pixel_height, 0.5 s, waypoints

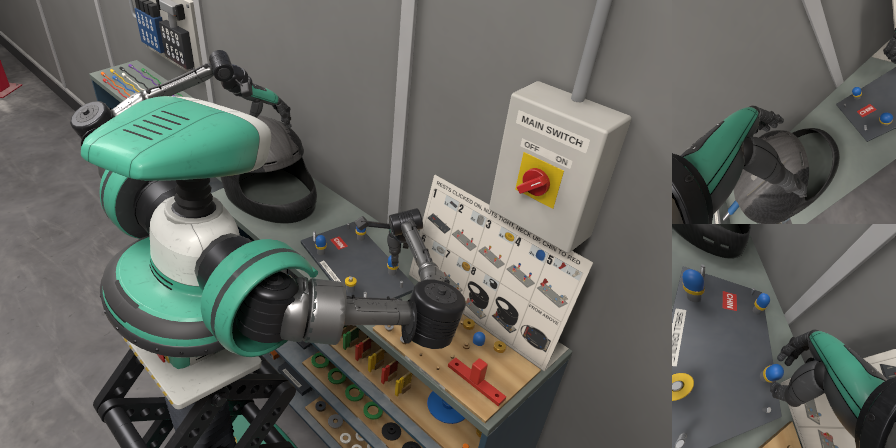R 150 1017 1148, 0 100 0, 10 0 100, 36, tips 15 22 124, 24 72 126, 6 73 125, -10 41 64, -22 40 58. L -184 784 1400, -1 100 0, -86 -1 -51, 96, tips 15 12 123, 21 -106 124, 4 -106 125, -13 -107 122, -28 -104 102. Base. Camera 1095, 0 62 78, 100 0 0

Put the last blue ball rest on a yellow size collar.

R413252131500537500499t500500500i500500500m500500500r500499502l500500501 L267128311 B500500500
